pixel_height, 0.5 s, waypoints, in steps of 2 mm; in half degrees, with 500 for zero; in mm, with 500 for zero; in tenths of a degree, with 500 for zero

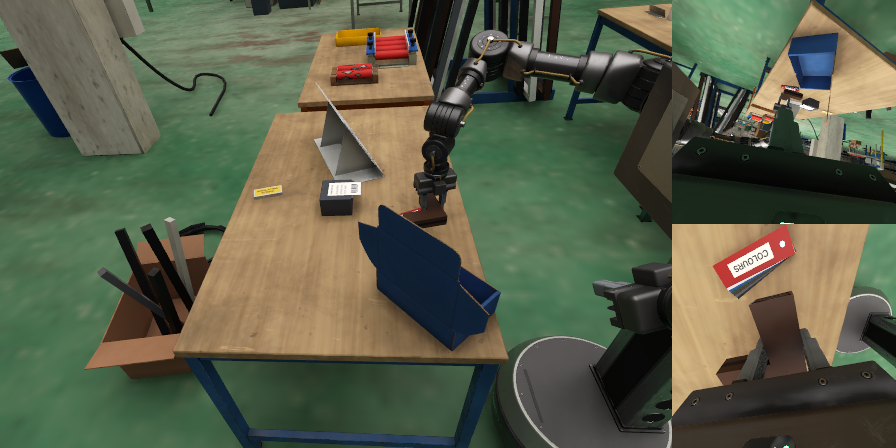R 228 733 902, 0 100 0, 99 0 16, 43. L 362 477 367, -10 65 75, -98 7 -18, 0. Base. Camera 1633, -6 65 76, 100 9 0

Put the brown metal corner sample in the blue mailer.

R430247451500450500490 L604287578 B500500500
